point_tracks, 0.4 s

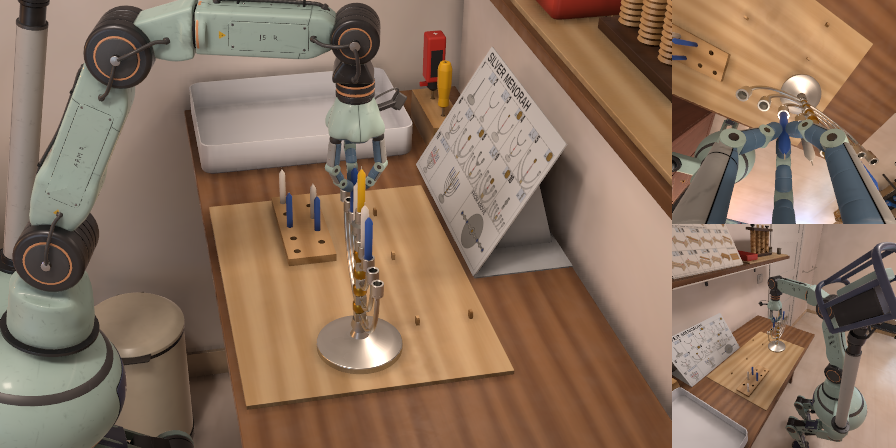R 29 -68 1782, 0 84 54, 16 53 -83, 6, tips 0 -11 146, 10 5 146, -10 5 146. Base. Camera 1201, 0 -84 -54
0: (354.0, 112.7, 1.717)
1: (351.9, 176.3, 1.793)
2: (354.8, 184.5, 1.771)
3: (0.000, -0.011, 0.146)
4: (0.010, 0.005, 0.146)
5: (-0.010, 0.005, 0.146)
base: (0.000, 0.000, 0.000)

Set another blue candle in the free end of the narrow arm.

0: (353.9, 116.6, 1.721)
1: (352.2, 180.9, 1.794)
2: (354.3, 187.2, 1.777)
3: (0.000, -0.002, 0.141)
4: (-0.003, -0.002, 0.138)
5: (0.002, -0.003, 0.139)
